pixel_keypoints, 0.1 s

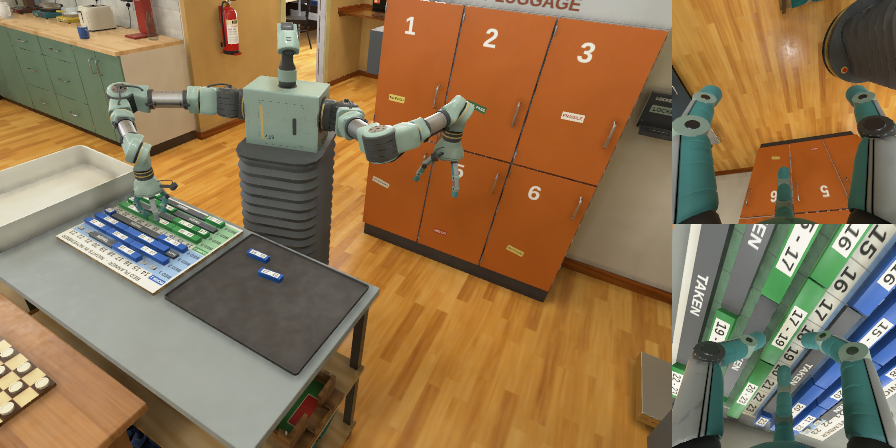R -639 -36 1487, -2 81 58, -52 49 -70, 46, tips 0 -32 147, 26 16 147, -27 15 146. L 350 -141 1390, -6 82 56, -98 -16 14, 142, tips 0 82 147, 71 -41 147, -71 -41 147. Base. Camera 904, 6 -82 -56

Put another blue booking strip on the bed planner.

R322440488335480486323491491t500501500i500500500m500500500 L612385500580430500629441500 B500500500
